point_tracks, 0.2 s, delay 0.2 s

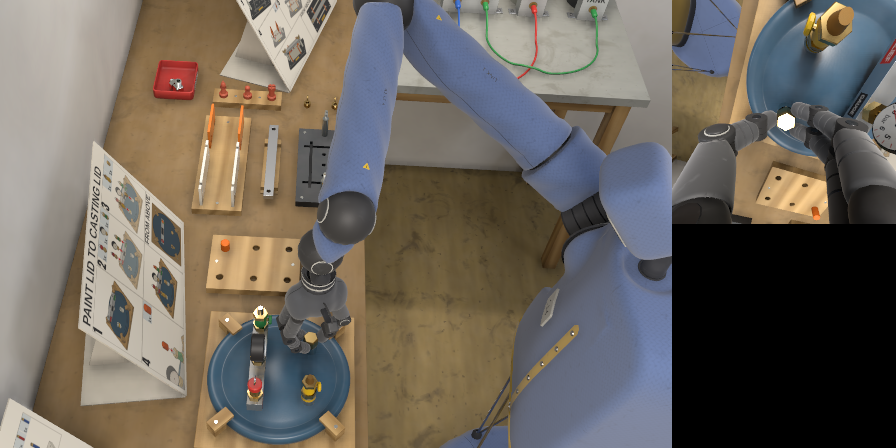R -45 212 1520, -8 64 77, -95 18 -25, 16, tips 0 -20 177, 15 18 178, -15 18 178. Base. Camera 1389, 7 -63 -77
0: (315.1, 299.4, 1.428)
1: (320.4, 333.4, 1.524)
2: (302.2, 337.5, 1.515)
3: (0.000, -0.020, 0.177)
4: (0.015, 0.018, 0.178)
5: (-0.015, 0.018, 0.178)
base: (0.000, 0.000, 0.000)

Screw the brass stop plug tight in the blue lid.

0: (314.1, 298.8, 1.429)
1: (321.3, 326.4, 1.534)
2: (300.1, 343.0, 1.508)
3: (0.000, -0.030, 0.177)
4: (0.015, 0.029, 0.178)
5: (-0.015, 0.029, 0.178)
